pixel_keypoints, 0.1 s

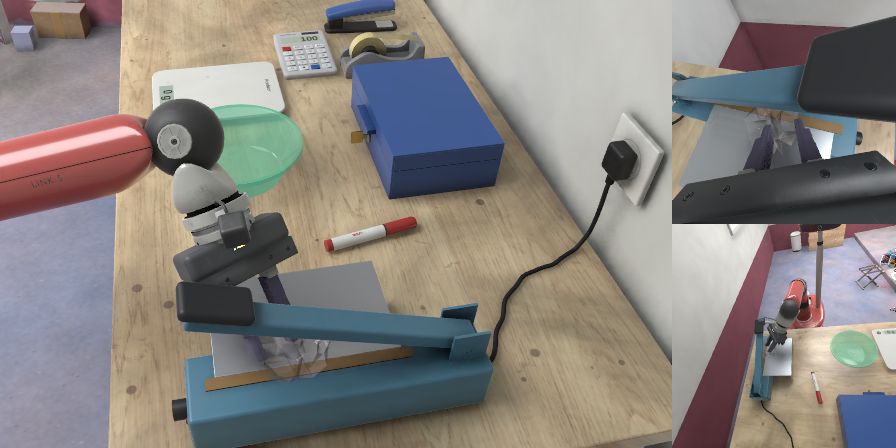R -66 120 698, 37 91 18, -79 41 -46, 30. Camera 1443, 2 -72 -69

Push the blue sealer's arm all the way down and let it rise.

R377480486445620490406656488
